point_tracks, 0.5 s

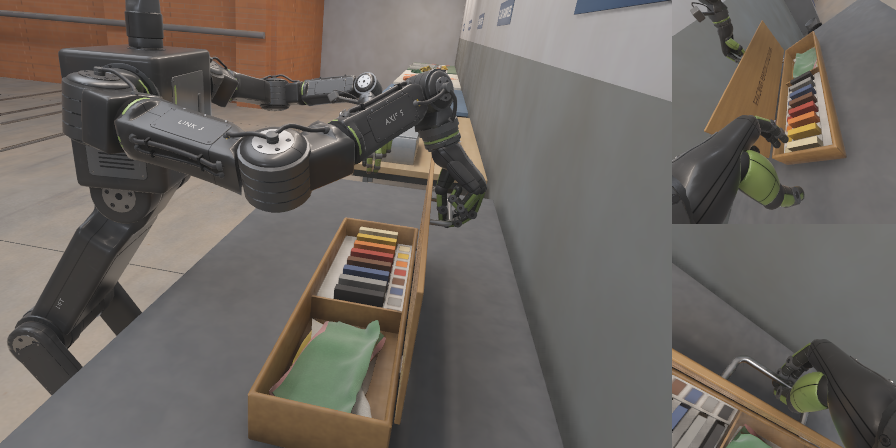R 196 -9 818, -26 87 42, 94 33 -9, 0, tips 15 42 124, 23 50 124, 6 50 123, -10 43 55, -22 42 51. L 88 -159 1244, -4 94 33, -19 -33 92, 65, tips 15 -7 125, 24 -87 125, 6 -87 126, -10 -40 66, -22 -39 59. Base. Camera 1357, 7 -92 -39
0: (471.8, 154.8, 0.768)
1: (440.4, 216.2, 0.819)
2: (451.3, 219.9, 0.817)
3: (0.015, 0.042, 0.124)
4: (0.023, 0.050, 0.124)
5: (0.006, 0.050, 0.123)
6: (-0.010, 0.043, 0.055)
7: (-0.022, 0.042, 0.051)
10: (370.3, 118.7, 1.204)
11: (363.7, 160.8, 1.283)
12: (371.7, 167.5, 1.204)
13: (0.015, -0.007, 0.125)
14: (0.024, -0.087, 0.125)
15: (0.006, -0.087, 0.126)
16: (-0.010, -0.040, 0.066)
17: (-0.022, -0.039, 0.059)
base: (0.000, 0.000, 0.000)

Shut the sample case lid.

0: (471.8, 153.8, 0.768)
1: (440.4, 215.2, 0.819)
2: (451.3, 218.9, 0.817)
3: (0.017, 0.054, 0.120)
4: (0.021, 0.041, 0.120)
5: (0.005, 0.048, 0.122)
6: (-0.010, 0.043, 0.056)
7: (-0.021, 0.041, 0.051)
10: (357.6, 103.7, 1.270)
11: (348.5, 144.6, 1.351)
12: (364.6, 150.1, 1.268)
13: (0.015, -0.001, 0.125)
14: (0.024, -0.093, 0.125)
15: (0.006, -0.093, 0.125)
